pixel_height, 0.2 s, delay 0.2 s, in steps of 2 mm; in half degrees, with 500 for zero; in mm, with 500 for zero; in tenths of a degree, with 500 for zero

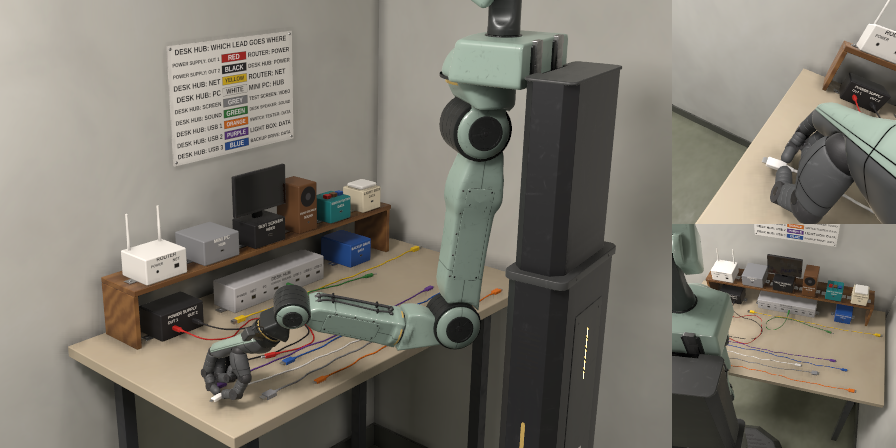R -241 961 1734, -20 95 -23, -75 0 66, 0, tips 22 42 128, 24 68 131, 8 53 79, -14 50 71. Base. Camera 1760, 0 32 95, 100 0 0

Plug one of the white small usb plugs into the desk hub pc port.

R219394401500502500500t502510496i502490494m500500497r500501497 B500500500
